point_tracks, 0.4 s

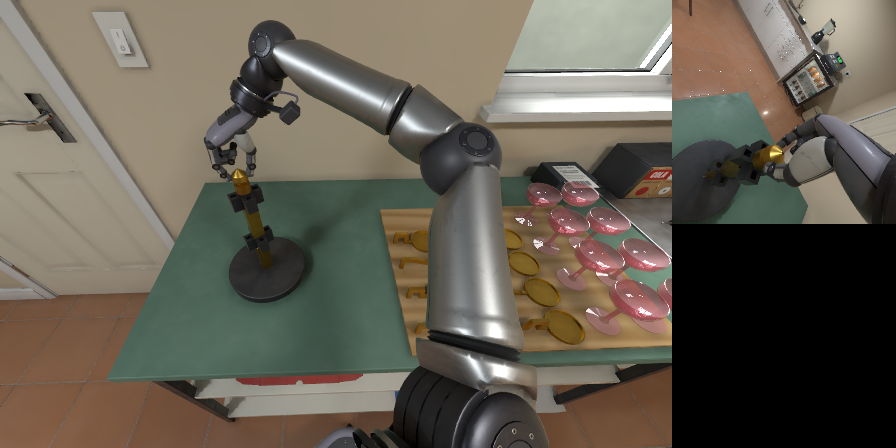R -174 -89 470, 0 69 72, -94 24 -23, 13, tips 12 20 104, 13 55 106, 5 37 64, -8 34 56. Base. Head -37 46. Camera 576, 0 -69 -72
0: (214.4, 103.5, 0.384)
1: (246.2, 170.7, 0.474)
2: (226.8, 174.4, 0.466)
3: (0.012, 0.020, 0.104)
4: (0.013, 0.055, 0.106)
5: (0.005, 0.037, 0.064)
6: (-0.008, 0.034, 0.056)
base: (0.000, 0.000, 0.000)
head: (-0.641, 0.802)

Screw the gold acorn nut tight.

0: (214.5, 103.8, 0.383)
1: (247.8, 170.7, 0.474)
2: (225.5, 174.9, 0.465)
3: (0.004, 0.018, 0.104)
4: (0.021, 0.058, 0.106)
5: (0.005, 0.037, 0.063)
